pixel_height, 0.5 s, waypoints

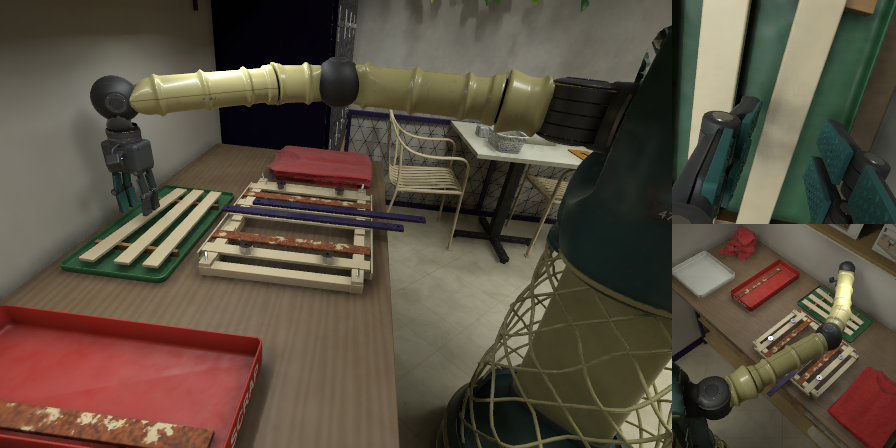R -424 395 738, 0 100 1, -99 0 16, 44. Base. Camera 457, 4 49 87, 100 -8 0

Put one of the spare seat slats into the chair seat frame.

R140211040500499500500 B500500500
